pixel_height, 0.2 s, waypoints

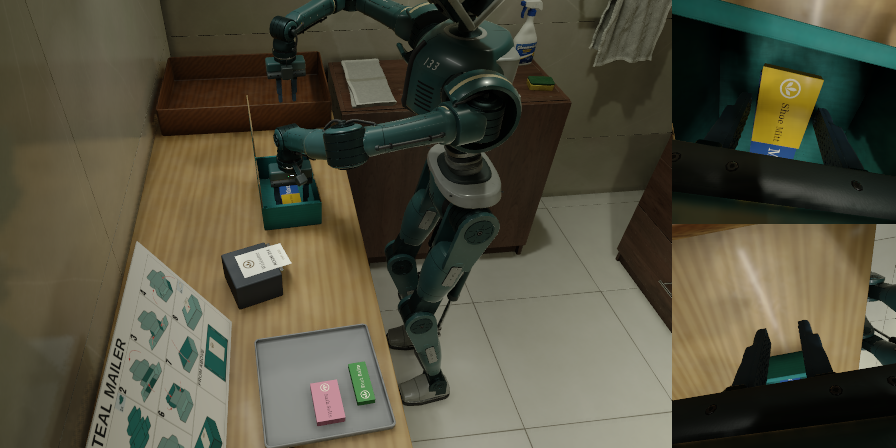R -138 803 1507, 0 100 0, 98 0 20, 30. L -110 956 1191, 0 100 0, -98 0 -18, 64. Base. Camera 986, 1 66 75, 100 -1 0

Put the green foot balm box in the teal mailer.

R286096183 L291184093500500500497 B500500500
